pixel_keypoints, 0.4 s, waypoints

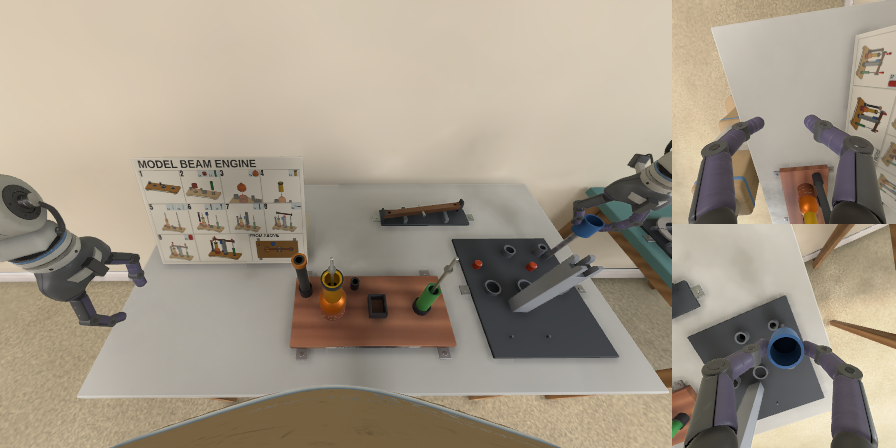R 576 -2 563, 7 49 87, 91 32 -25, 33, tips 0 -24 146, 0 26 146. L -373 133 447, 0 62 78, 8 -78 62, 47, tips 0 32 146, 0 -31 147. Base. Head 0 52. Camera 1385, 0 -62 -79

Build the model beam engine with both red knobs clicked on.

R813441473747487475767495481t500513495i500479493 L239559500304583500282636500t500500500i500499500 B500500500 E499500
